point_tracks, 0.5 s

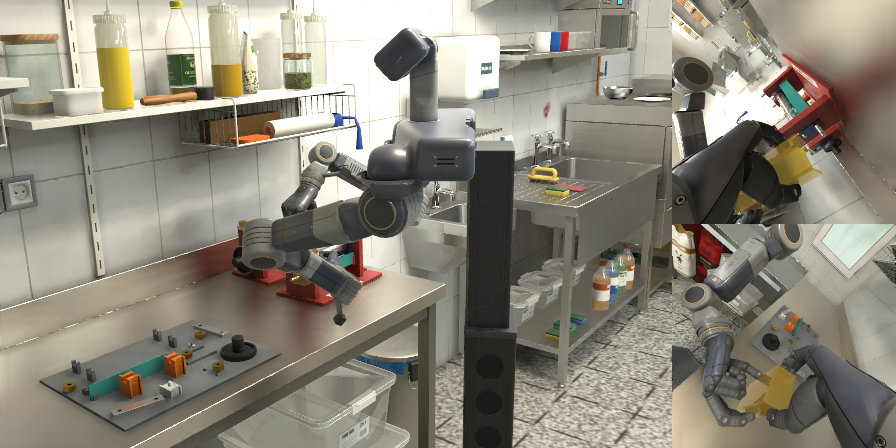R -89 33 1925, 3 97 23, -61 20 -77, 53, tips 15 12 124, 23 79 125, 7 80 125, -10 40 60, -21 39 54. L -79 121 1941, -81 -12 57, -58 21 -78, 53, tips 15 -13 124, 24 -80 126, 7 -81 125, -10 -43 56, -22 -41 51. Base. Camera 768, -3 -97 -26
0: (300.4, 191.6, 1.898)
1: (310.6, 232.5, 1.953)
2: (293.4, 238.1, 1.897)
3: (0.015, 0.012, 0.124)
4: (0.023, 0.079, 0.125)
5: (0.007, 0.080, 0.125)
6: (-0.010, 0.040, 0.060)
7: (-0.021, 0.039, 0.054)
10: (341.9, 274.2, 1.873)
11: (297.7, 270.6, 1.913)
12: (314.1, 263.8, 1.970)
13: (0.015, -0.013, 0.124)
14: (0.024, -0.080, 0.126)
15: (0.007, -0.081, 0.125)
16: (-0.010, -0.043, 0.056)
17: (-0.022, -0.041, 0.051)
base: (0.000, 0.000, 0.000)

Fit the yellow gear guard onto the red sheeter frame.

0: (300.5, 191.6, 1.898)
1: (308.9, 233.0, 1.948)
2: (295.3, 237.4, 1.903)
3: (0.016, 0.034, 0.120)
4: (0.022, 0.068, 0.123)
5: (0.006, 0.067, 0.122)
6: (-0.010, 0.041, 0.057)
7: (-0.021, 0.040, 0.051)
10: (341.8, 274.3, 1.873)
11: (296.6, 271.1, 1.909)
12: (315.1, 263.3, 1.973)
13: (0.015, -0.007, 0.124)
14: (0.024, -0.085, 0.126)
15: (0.007, -0.085, 0.125)
16: (-0.011, -0.042, 0.056)
17: (-0.021, -0.041, 0.052)
